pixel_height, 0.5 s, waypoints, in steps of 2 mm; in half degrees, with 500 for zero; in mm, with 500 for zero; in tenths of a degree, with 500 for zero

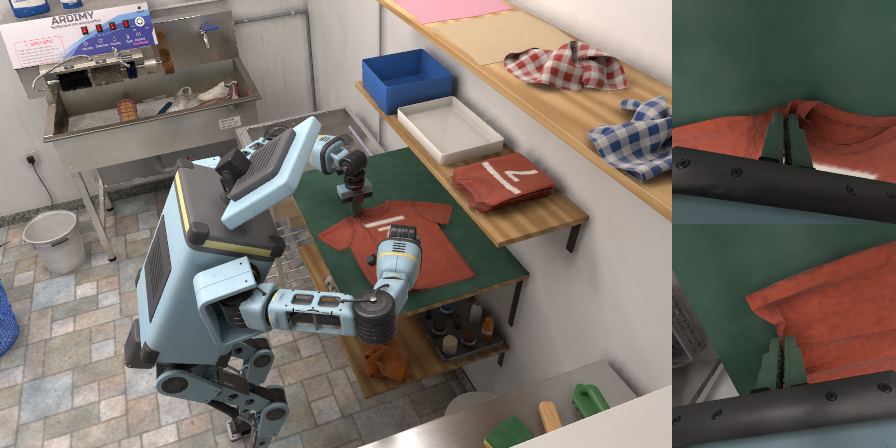R 126 1193 1134, -2 100 4, -33 -4 94, 4. L 6 1193 1498, 1 100 -1, 95 -1 32, 4. Base. Camera 2092, -3 64 77, 100 5 0

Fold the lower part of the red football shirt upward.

R397282462500500500502 L353207463500500500502 B500500500
